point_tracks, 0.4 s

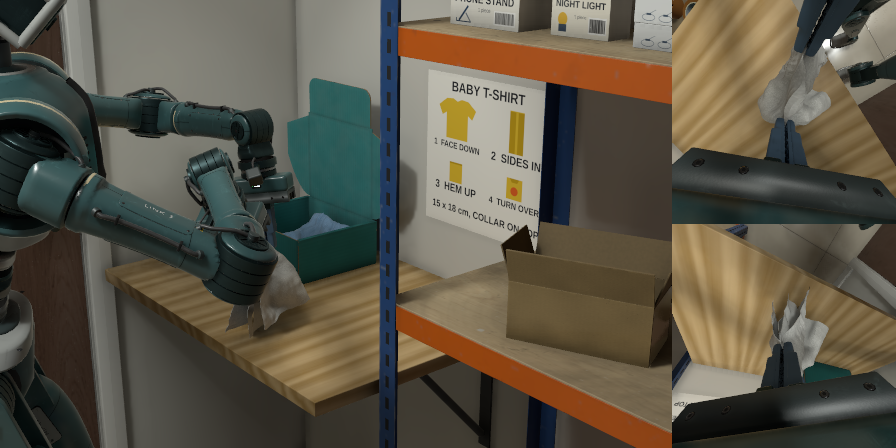R -146 67 1734, 25 73 64, -94 4 33, 2. L -121 32 1828, 13 97 19, -96 8 25, 2. Base. Camera 754, -1 -95 -31
0: (227.5, 210.7, 1.657)
1: (256.0, 261.9, 1.730)
2: (244.0, 262.3, 1.737)
10: (258.3, 175.4, 1.805)
11: (262.2, 241.0, 1.831)
12: (273.7, 240.1, 1.825)
base: (0.000, 0.000, 0.000)

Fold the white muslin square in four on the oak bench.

0: (229.2, 209.7, 1.653)
1: (255.1, 259.9, 1.730)
2: (244.0, 260.9, 1.735)
10: (248.7, 173.8, 1.806)
11: (254.9, 239.0, 1.833)
12: (266.5, 237.4, 1.830)
